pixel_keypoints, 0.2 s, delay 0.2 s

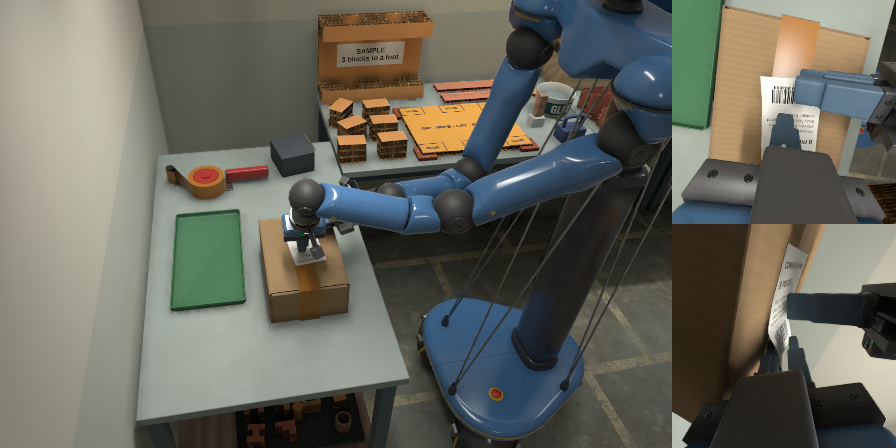R -76 9 1378, -94 33 5, -14 -26 -95, 14. L -84 51 1341, -10 48 87, 98 -10 17, 0. Base. Camera 1048, 3 -75 -66

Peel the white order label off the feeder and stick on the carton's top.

R515480500471505497470501503 L467496502471531502460532501 B500500500
